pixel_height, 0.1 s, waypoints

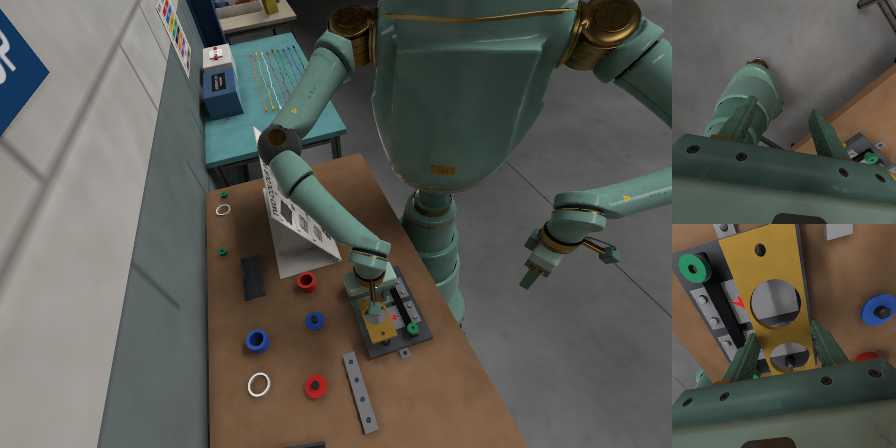R 15 728 364, 0 100 1, -96 0 -28, 62. L 393 664 382, 0 100 1, -72 0 -69, 66. Base. Camera 806, -7 76 65, 100 10 0

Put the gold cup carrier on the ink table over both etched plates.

R372300072501500500490 L533272142 B500500500
